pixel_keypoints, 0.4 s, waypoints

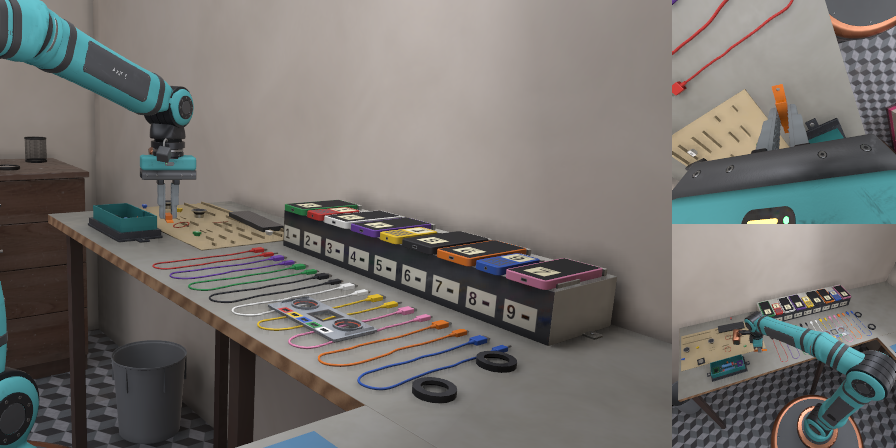R -358 -24 1450, -5 98 19, -93 2 -36, 13. Camera 360, 5 -98 -20

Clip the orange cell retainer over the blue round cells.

R306382557310462551304461564
